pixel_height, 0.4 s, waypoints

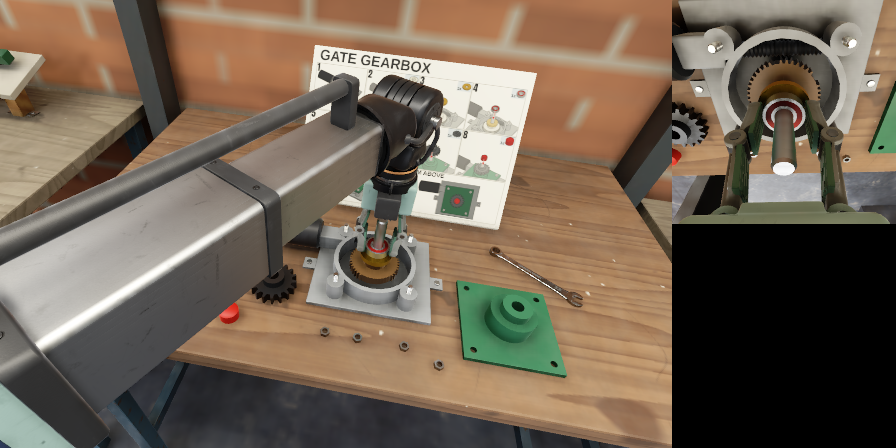R 96 432 429, 0 100 0, 99 0 -16, 39. Base. Camera 512, 4 68 74, 100 -6 0

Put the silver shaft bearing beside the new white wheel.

R383210147500500500461 B500500500
